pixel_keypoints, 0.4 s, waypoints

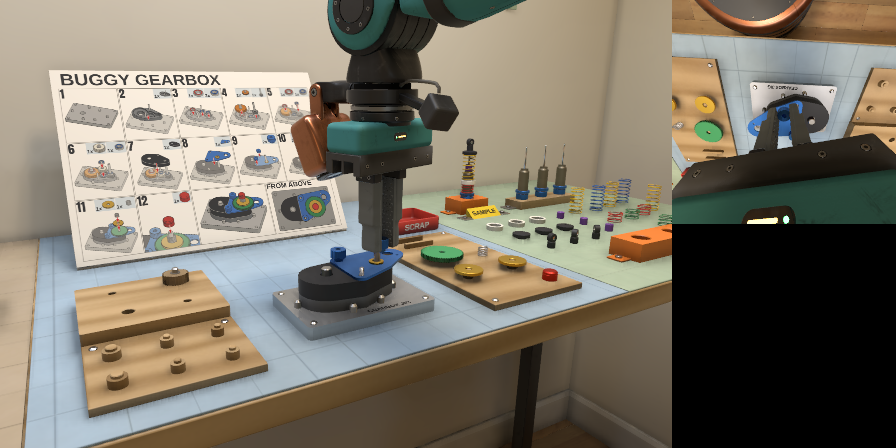R 47 14 551, 1 97 26, -72 19 -67, 16. Camera 1044, 0 -97 -26

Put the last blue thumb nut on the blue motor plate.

R526362492531531484519538500
